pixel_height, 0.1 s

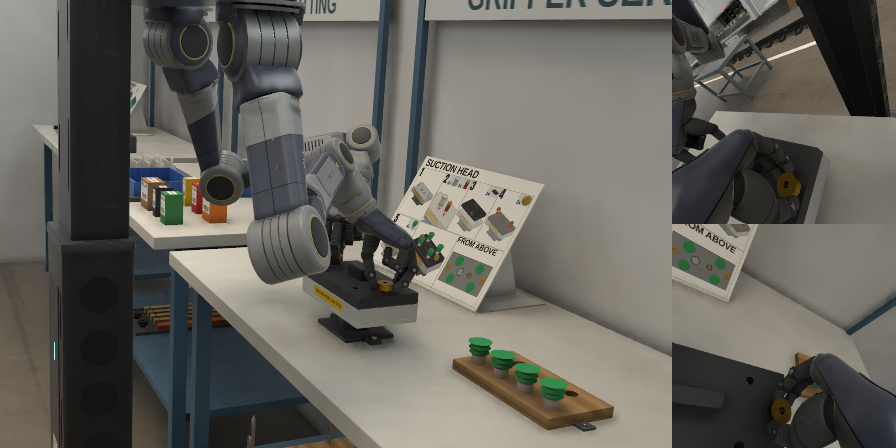R 111 392 1372, 0 100 1, 100 0 9, 21, tips 15 26 125, 23 62 125, 6 63 125, -10 42 56, -22 42 51. L 23 392 1547, 0 100 0, 26 0 96, 21, tips 13 -29 124, 25 -65 125, 6 -65 125, -10 -42 56, -22 -41 51. Base. Camera 514, 1 21 98, 100 -6 0

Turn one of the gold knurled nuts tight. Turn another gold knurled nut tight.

R384282120499513500485t503517496i500494498m501495497r500499500l500500500 L334253122500511500485t502486496i498508497m500507498r500501500l500500500 B500500500
